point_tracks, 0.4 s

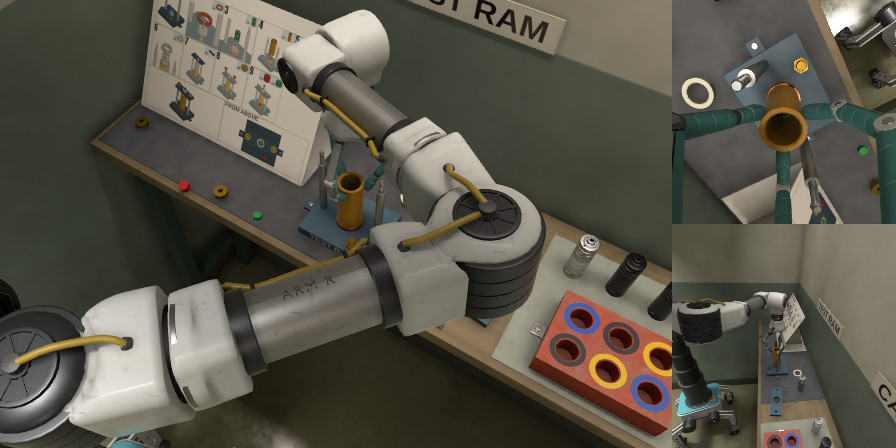R 25 -66 1032, 1 57 82, -100 -2 2, 42, tips 0 -27 199, 24 13 199, -25 13 199. Base. Camera 938, 0 -57 -82
0: (350.6, 135.5, 0.933)
1: (367.9, 184.3, 1.031)
2: (331.4, 183.5, 1.032)
3: (0.000, -0.027, 0.199)
4: (0.024, 0.013, 0.199)
5: (-0.025, 0.013, 0.199)
base: (0.000, 0.000, 0.000)

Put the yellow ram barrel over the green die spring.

0: (353.4, 115.3, 0.898)
1: (373.8, 168.3, 0.996)
2: (330.0, 166.8, 0.998)
3: (0.000, -0.034, 0.198)
4: (0.029, 0.017, 0.199)
5: (-0.030, 0.017, 0.199)
